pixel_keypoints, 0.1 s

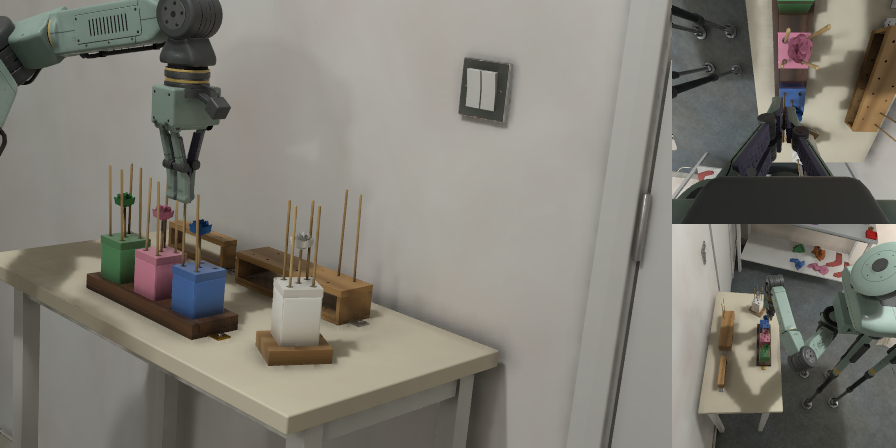R -218 -50 1495, -7 97 23, 71 -11 69, 2. Base. Camera 520, 8 -97 -23

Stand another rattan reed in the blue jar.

R350336502342461503352459501 B500500500
